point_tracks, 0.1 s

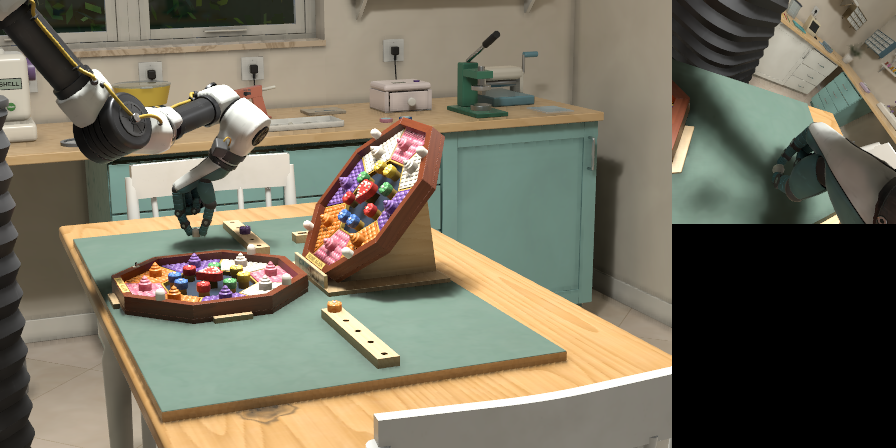R -263 8 2094, 2 97 23, -97 -3 23, 3, tips 15 32 124, 17 57 125, 7 44 69, -10 40 61, -21 40 55. Base. Camera 1331, -2 -97 -24
0: (190.7, 164.3, 2.066)
1: (200.0, 227.7, 2.091)
2: (188.2, 227.3, 2.096)
3: (0.015, 0.032, 0.124)
4: (0.017, 0.057, 0.125)
5: (0.007, 0.044, 0.069)
6: (-0.010, 0.040, 0.061)
7: (-0.021, 0.040, 0.055)
base: (0.000, 0.000, 0.000)

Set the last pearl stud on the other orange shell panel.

0: (185.2, 148.4, 2.039)
1: (193.8, 212.8, 2.065)
2: (183.5, 212.5, 2.069)
3: (0.016, 0.044, 0.121)
4: (0.018, 0.046, 0.121)
5: (0.007, 0.044, 0.067)
6: (-0.010, 0.040, 0.058)
7: (-0.021, 0.040, 0.054)
